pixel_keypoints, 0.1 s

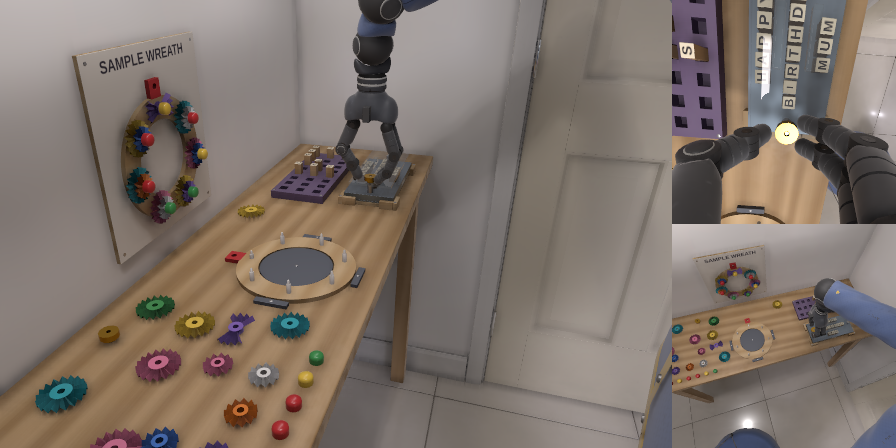R 72 -114 1135, 0 90 45, 96 12 -24, 28, tips 0 -26 176, 15 24 178, -15 24 178. Base. Camera 478, 0 -89 -45

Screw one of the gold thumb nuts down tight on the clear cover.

R534340499522421492542420507t500500500i500500500m500500500
